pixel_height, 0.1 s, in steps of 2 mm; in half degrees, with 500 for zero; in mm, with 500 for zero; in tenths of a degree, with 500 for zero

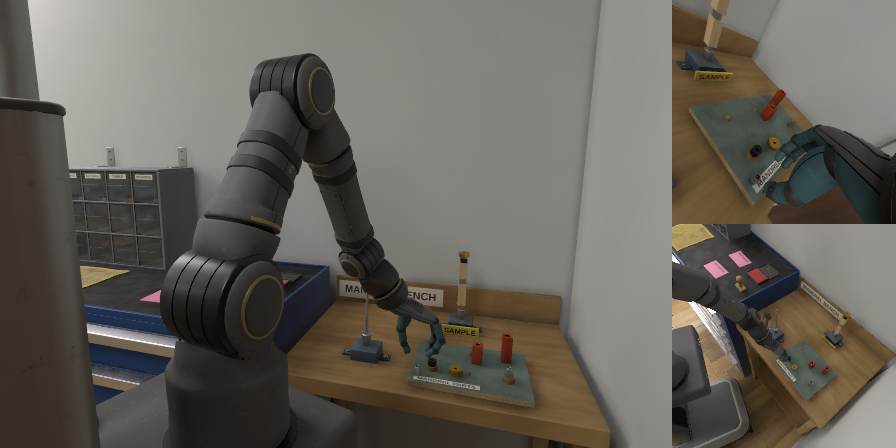R 154 364 720, 1 99 12, 99 0 -11, 26, tips 13 20 104, 20 59 105, 5 59 105. Base. Camera 1217, 0 17 99, 100 0 0

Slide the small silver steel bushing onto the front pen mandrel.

R417361412500500500501t500499500i500499500m500500500
